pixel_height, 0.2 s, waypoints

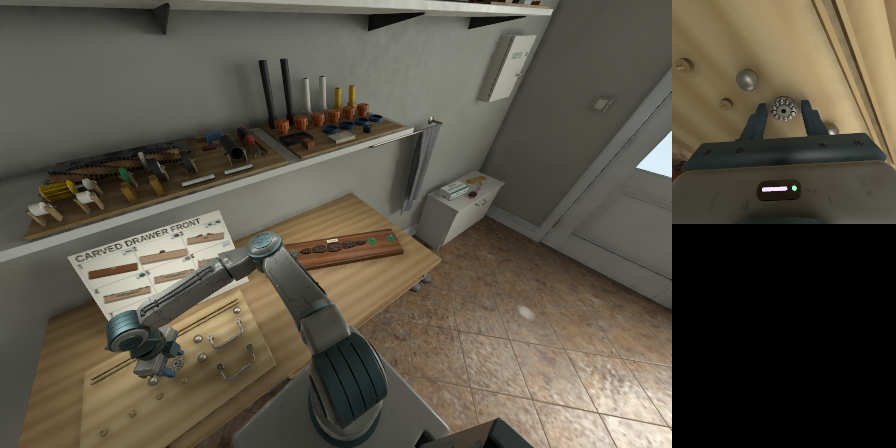R -479 752 221, 1 100 -1, -12 1 99, 47. Base. Camera 772, 0 67 75, 100 0 0

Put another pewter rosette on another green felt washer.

R174362019500500501476 B500500500
